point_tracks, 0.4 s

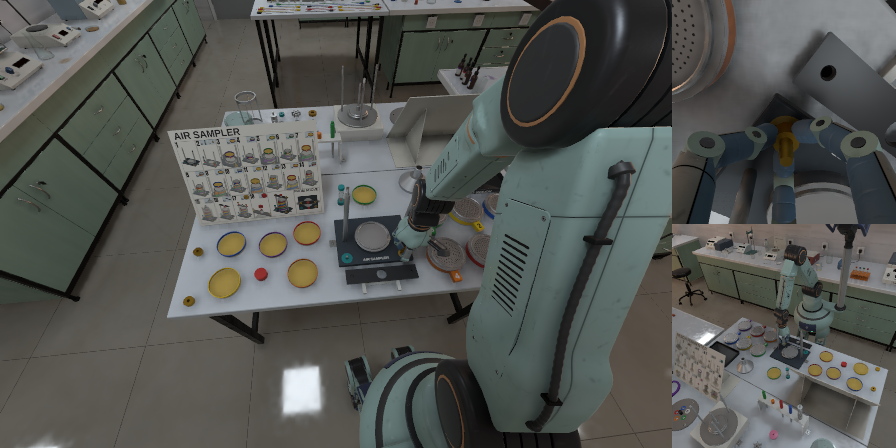R 209 79 729, 0 55 83, -98 16 -11, 13, tips 0 -14 145, 15 7 146, -11 6 145. Base. Head -12 56. Camera 679, 0 -56 -83
0: (414.8, 227.9, 0.629)
1: (409.0, 248.1, 0.731)
2: (398.7, 250.0, 0.728)
3: (0.000, -0.014, 0.145)
4: (0.015, 0.007, 0.146)
5: (-0.011, 0.006, 0.145)
base: (0.000, 0.000, 0.000)
head: (-0.210, 0.977)

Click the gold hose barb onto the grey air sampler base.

0: (414.8, 227.3, 0.627)
1: (411.5, 247.2, 0.730)
2: (396.0, 250.1, 0.724)
3: (0.000, 0.014, 0.126)
4: (-0.023, -0.014, 0.113)
5: (0.024, -0.014, 0.113)
